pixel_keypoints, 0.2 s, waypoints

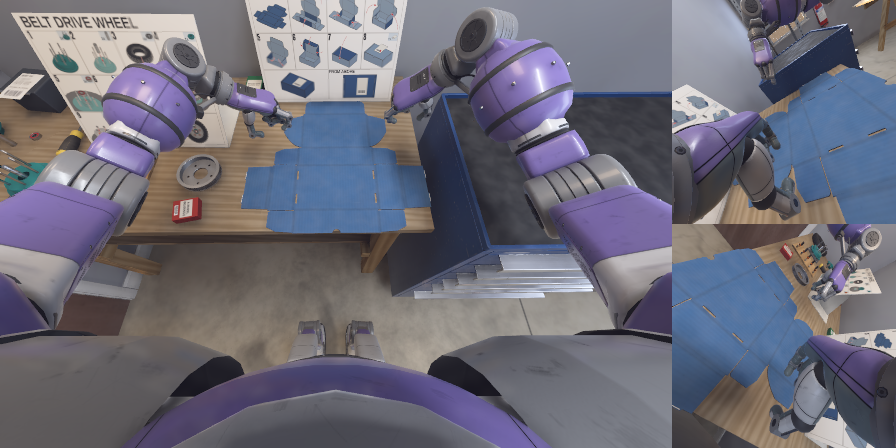R 182 -269 576, 20 10 97, -98 3 20, 30, tips 16 16 117, 16 78 118, 6 43 73, -10 40 65. L -165 -240 597, 14 38 92, -97 25 4, 29, tips 16 -16 107, 16 -78 108, 6 -43 74, -10 -40 66. Base. Head 0 66. Camera 536, 0 -41 -91

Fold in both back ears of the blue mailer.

R576297519576350519554351512t500497493i500504494m500500502r501500501 L416303500430367500446362500t500500500i500500500m500500500r500500500 B500500500
